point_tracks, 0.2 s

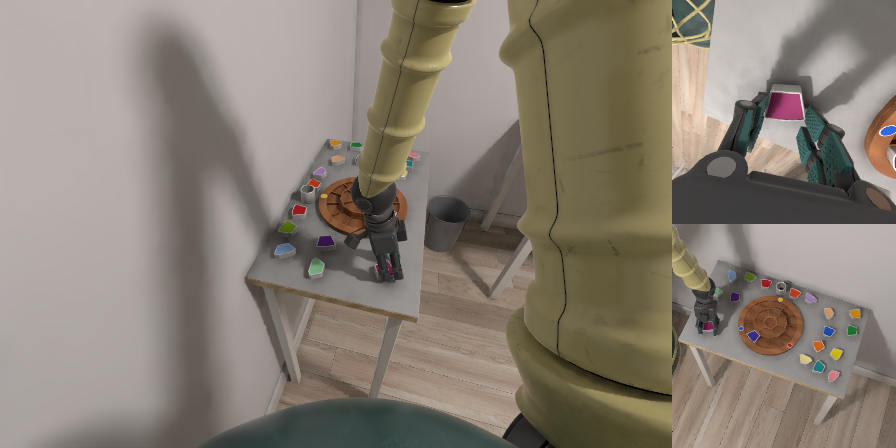R 133 99 721, 26 70 67, 3 -70 72, 48. Base. Camera 608, 0 -71 -70
0: (381.6, 230.1, 0.641)
1: (390.9, 275.2, 0.697)
2: (388.0, 252.9, 0.746)
base: (0.000, 0.000, 0.000)

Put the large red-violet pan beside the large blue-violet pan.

0: (382.3, 225.8, 0.633)
1: (391.5, 270.4, 0.692)
2: (388.8, 250.6, 0.735)
